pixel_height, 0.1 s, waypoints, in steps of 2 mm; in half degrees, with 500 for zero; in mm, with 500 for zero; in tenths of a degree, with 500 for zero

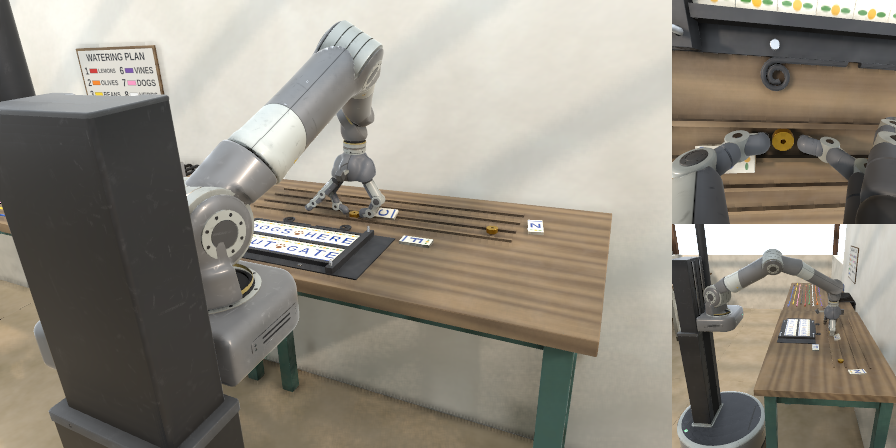R 16 512 1302, -6 100 3, -88 -7 47, 33, tips 0 -29 158, 30 122 159, 0 27 160, -30 125 157. Base. Camera 1382, -2 38 92, 100 6 0

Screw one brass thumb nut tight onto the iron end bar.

R353213436500500500489t500505500i500502498m500494500r500500500 B499500500
